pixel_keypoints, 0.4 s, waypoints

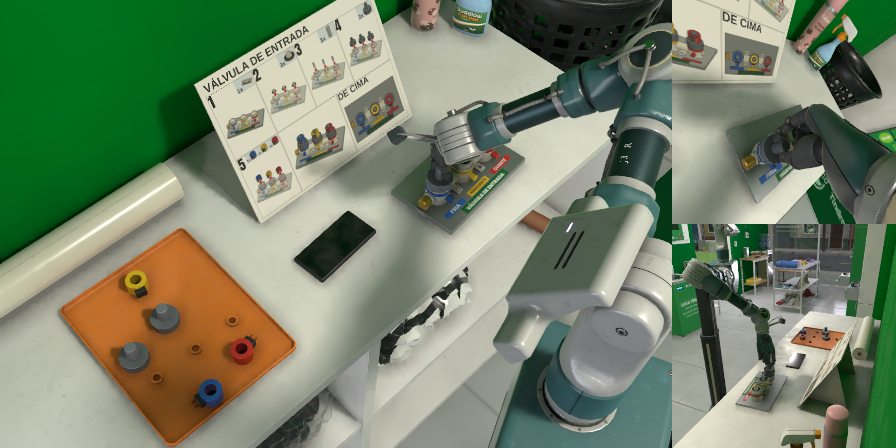R 196 -104 1461, 0 60 80, 12 -79 60, 0, tips 4 37 124, 26 55 124, 7 44 72, -10 42 64, -22 41 57. Base. Camera 2127, 1 -58 -81

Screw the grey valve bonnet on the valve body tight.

R610348500t513508497i494494496m500500500r500500500l500500500 B500500500
